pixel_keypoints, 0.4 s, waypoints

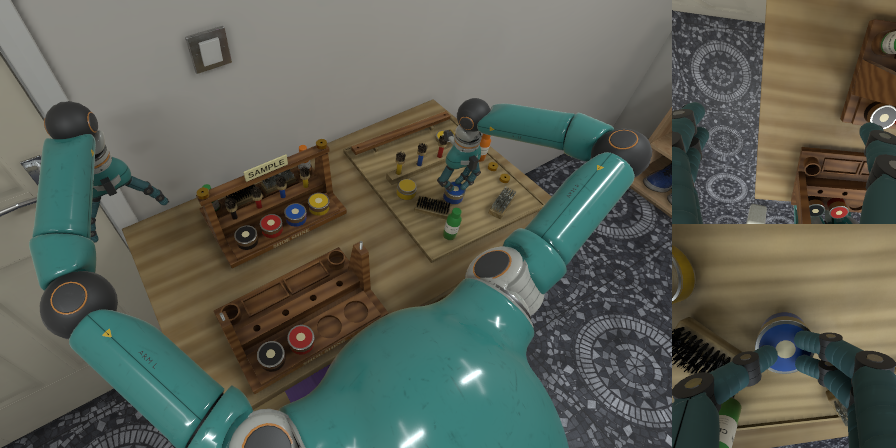R 314 -102 1174, 5 59 80, 90 -37 22, 14, tips 0 -14 142, 12 17 145, -12 17 144. L -422 -17 904, 1 61 79, 82 -46 34, 126, tips 0 75 145, 12 -74 147, -12 -74 147. Base. Camera 924, -1 -61 -79

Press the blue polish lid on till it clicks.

R627387493608444490629432496t500480506i500511504m500510504 L268423502327461502257510502 B500500500
